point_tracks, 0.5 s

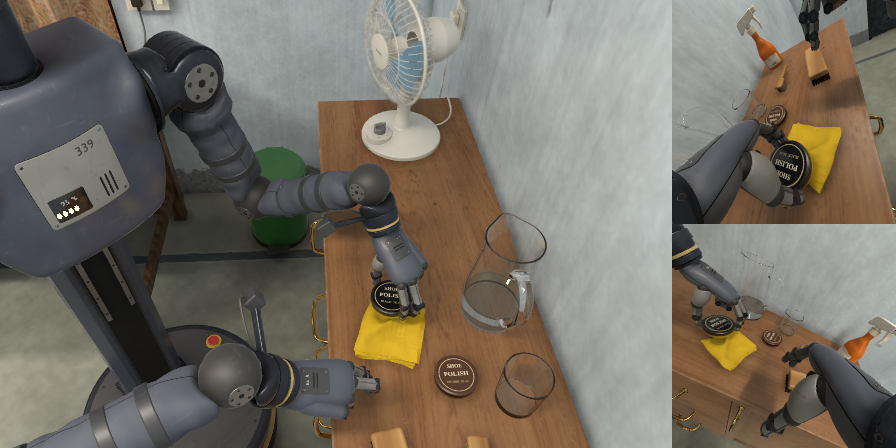R -5 244 771, 8 46 89, 100 -8 -5, 92, tips 15 -7 125, 24 100 126, 6 100 125, -10 40 66, -22 39 59. L 104 135 947, 0 68 73, -58 -60 55, 70, tips 15 -2 125, 24 -87 126, 6 -87 125, -10 -43 55, -22 -42 51. Camera 859, 0 -68 -74
0: (324.3, 368.5, 0.665)
1: (295.1, 387.4, 0.774)
2: (369.1, 382.6, 0.769)
3: (0.015, -0.007, 0.125)
4: (0.024, 0.100, 0.126)
5: (0.006, 0.100, 0.125)
6: (-0.010, 0.040, 0.066)
7: (-0.022, 0.039, 0.059)
10: (396.9, 254.7, 0.859)
11: (375.9, 279.7, 0.972)
12: (407.1, 312.9, 0.922)
13: (0.015, -0.002, 0.125)
14: (0.024, -0.087, 0.126)
15: (0.006, -0.087, 0.125)
16: (-0.010, -0.043, 0.055)
17: (-0.022, -0.042, 0.051)

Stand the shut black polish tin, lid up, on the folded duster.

0: (324.4, 368.7, 0.665)
1: (295.2, 387.5, 0.774)
2: (369.2, 382.7, 0.769)
5: (0.006, 0.100, 0.126)
6: (-0.010, 0.040, 0.067)
7: (-0.021, 0.039, 0.059)
10: (406.1, 277.8, 0.826)
11: (386.7, 303.6, 0.935)
12: (412.8, 334.0, 0.892)
13: (0.016, -0.018, 0.125)
14: (0.023, -0.078, 0.126)
15: (0.006, -0.081, 0.124)
17: (-0.021, -0.042, 0.051)
